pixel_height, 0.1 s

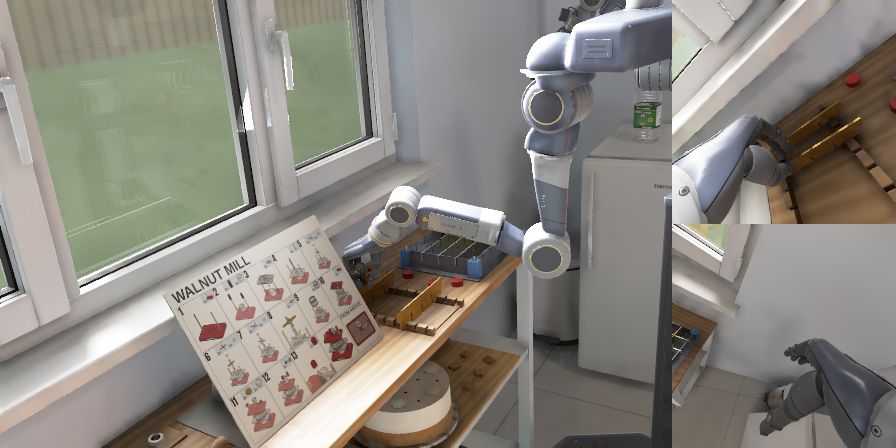R 580 284 1880, 0 100 0, -65 0 76, 96, tips 15 -12 123, 21 106 124, 4 106 125, -13 107 122, -28 104 102. L 3 635 1397, -4 100 3, 82 5 -58, 8, tips 15 -35 124, 24 -58 126, 6 -58 125, -10 -40 66, -21 -39 60. Base. Camera 706, -3 33 94, 99 10 0

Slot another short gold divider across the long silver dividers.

R552075422500500500500 L365281069500500500499t499500500i500500500m500500500l500500500 B500500500
